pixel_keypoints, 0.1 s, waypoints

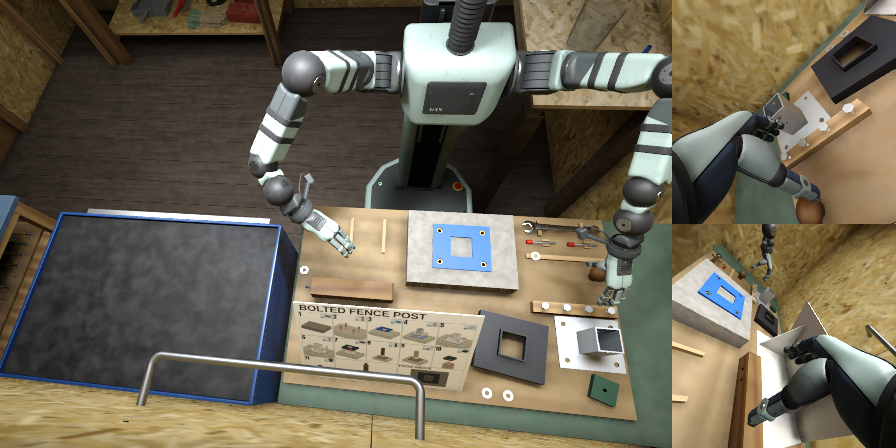R 0 41 987, 30 50 81, 76 39 -52, 81, tips 13 -10 103, 18 89 104, 3 90 105, -11 90 102. L 654 148 963, 6 37 92, -7 -92 38, 81, tips 13 10 103, 18 -89 104, 3 -89 105, -10 -86 103. Base. Camera 1136, -9 -38 -92

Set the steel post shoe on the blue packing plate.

R484486500485510500514534500t500500500r500500500 L787568500751558500764616500t500500500i500500500m500500500r500496499 B500500500
